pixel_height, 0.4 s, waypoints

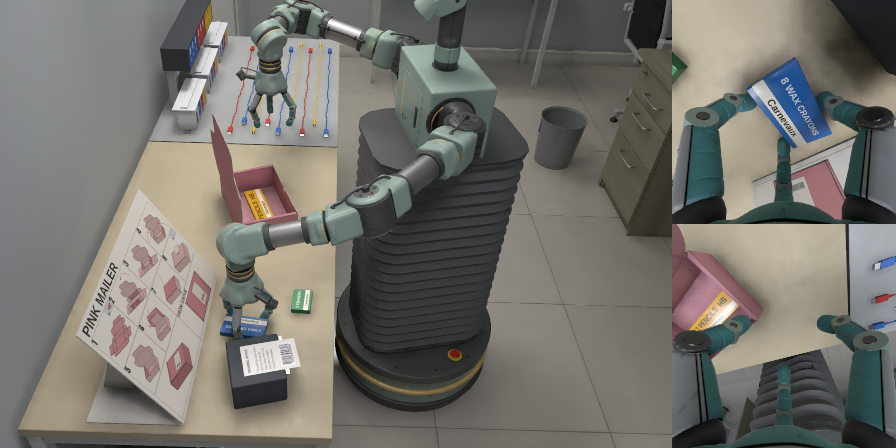R -154 911 1570, 0 100 0, 76 0 65, 84, tips 0 -50 147, 43 25 147, -43 25 147. L -175 1090 964, 0 100 0, -15 0 -99, 72, tips 0 49 147, 37 -21 146, -35 -20 147. Base. Camera 1105, 2 64 77, 100 -3 0

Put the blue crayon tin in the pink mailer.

R271117194t500500500i500501500m500501499 L243308054500500500476t500486498i488508497m513509496 B500500500
